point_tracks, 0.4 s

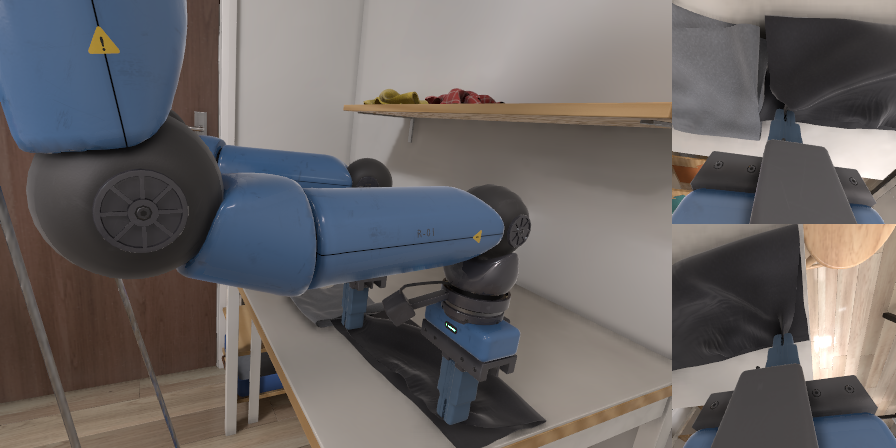R 136 213 452, -8 96 25, 42 26 -87, 2. L 27 155 637, -8 96 25, 42 27 -87, 3. Base. Camera 336, 8 -96 -25
0: (469.9, 312.6, 0.422)
1: (446.0, 400.1, 0.462)
2: (459.1, 412.9, 0.442)
10: (358.9, 248.3, 0.606)
11: (354.9, 321.2, 0.627)
12: (348.5, 314.6, 0.647)
base: (0.000, 0.000, 0.000)

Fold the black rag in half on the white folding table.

0: (468.0, 314.1, 0.421)
1: (444.8, 402.2, 0.460)
2: (456.6, 413.9, 0.443)
10: (357.1, 249.3, 0.606)
11: (352.6, 321.8, 0.628)
12: (347.0, 316.0, 0.645)
